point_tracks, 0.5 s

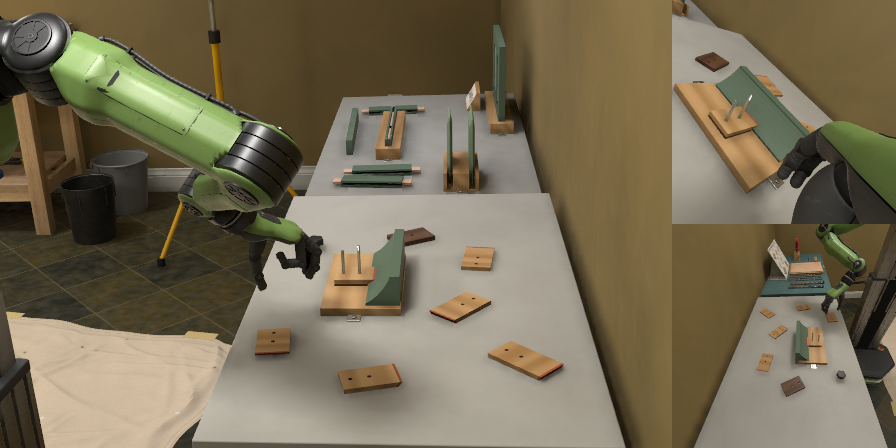R -86 88 1604, 13 89 43, 93 -26 25, 66, tips 15 6 124, 24 87 125, 7 87 125, -10 40 66. Base. Camera 771, -5 -93 -37
0: (272.7, 211.2, 1.553)
1: (259.9, 282.1, 1.593)
2: (307.9, 268.2, 1.615)
3: (0.015, 0.006, 0.124)
4: (0.024, 0.087, 0.125)
5: (0.007, 0.087, 0.125)
6: (-0.010, 0.040, 0.066)
base: (0.000, 0.000, 0.000)

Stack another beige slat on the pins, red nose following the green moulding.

0: (263.8, 249.5, 1.524)
1: (243.6, 317.4, 1.569)
2: (295.7, 314.6, 1.568)
3: (0.015, 0.005, 0.124)
